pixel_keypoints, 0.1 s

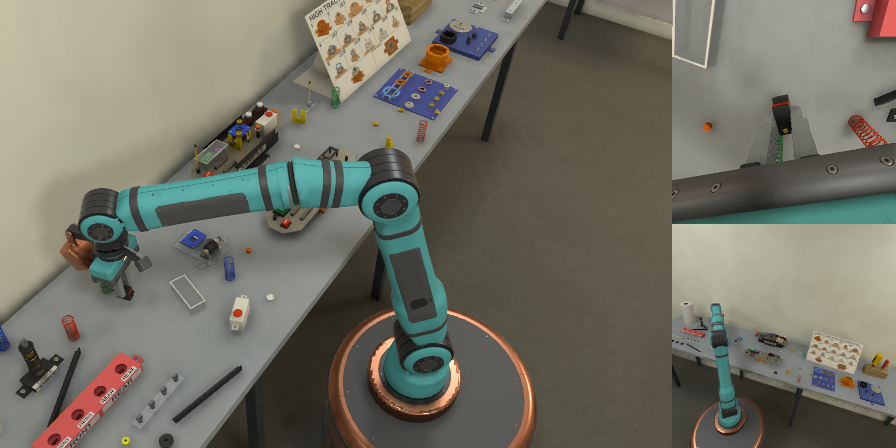R -460 137 1465, -6 69 73, -29 68 -67, 16. Camera 2125, 6 -68 -73

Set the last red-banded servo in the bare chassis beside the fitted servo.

R299500508312551505303564509
